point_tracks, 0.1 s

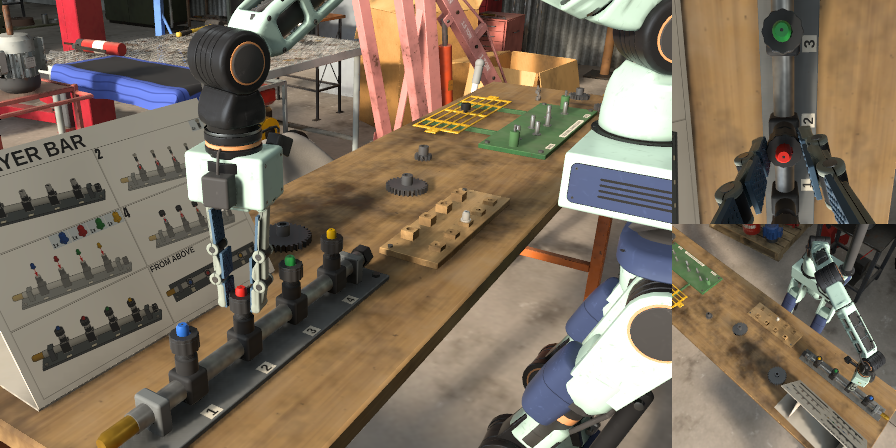R -115 81 835, -1 91 41, 95 14 -29, 30. Base. Camera 528, 1 -91 -41
0: (236.0, 198.5, 0.786)
1: (222.8, 285.9, 0.842)
2: (260.0, 292.7, 0.828)
base: (0.000, 0.000, 0.000)

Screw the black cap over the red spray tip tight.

0: (235.0, 198.4, 0.786)
1: (230.6, 283.5, 0.848)
2: (250.0, 295.0, 0.822)
